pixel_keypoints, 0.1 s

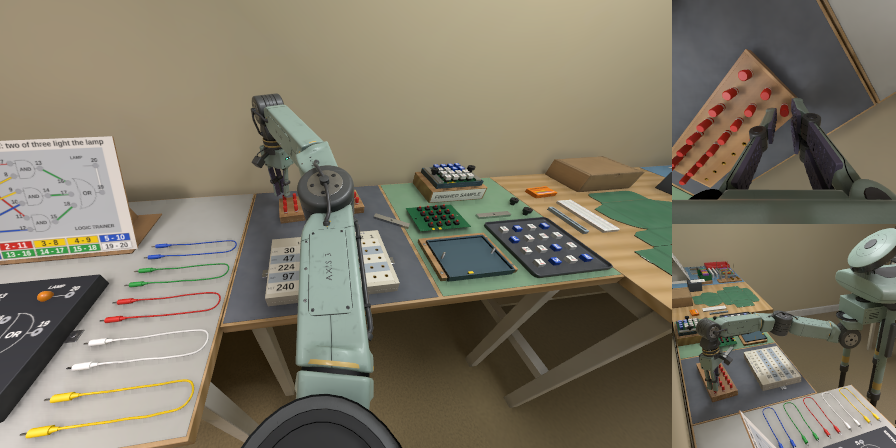R -176 -113 746, 0 77 64, -84 -35 42, 18. Base. Head -8 40. Camera 461, 0 -77 -64

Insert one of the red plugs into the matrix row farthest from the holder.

R441403514452456513443451513
